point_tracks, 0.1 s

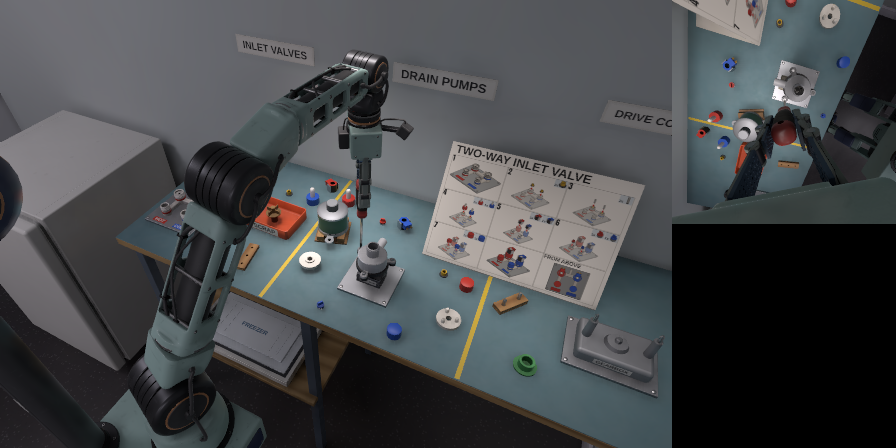R 60 -68 991, 3 73 68, 7 68 -73, 31. Base. Camera 868, -2 -74 -68
0: (362.7, 146.4, 0.910)
1: (360.9, 185.3, 1.010)
2: (363.5, 199.7, 0.973)
base: (0.000, 0.000, 0.000)

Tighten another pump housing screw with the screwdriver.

0: (363.1, 146.2, 0.909)
1: (359.6, 189.6, 0.998)
2: (364.6, 194.4, 0.985)
